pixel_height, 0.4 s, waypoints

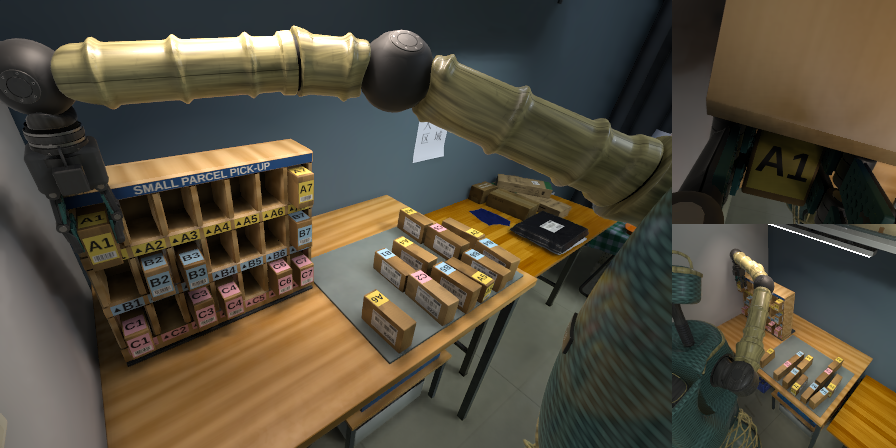R -377 300 451, -4 100 7, 82 -1 57, 42. Base. Camera 649, 2 51 86, 100 -4 0

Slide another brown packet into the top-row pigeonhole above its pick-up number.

R096230349500500500510 B500500500
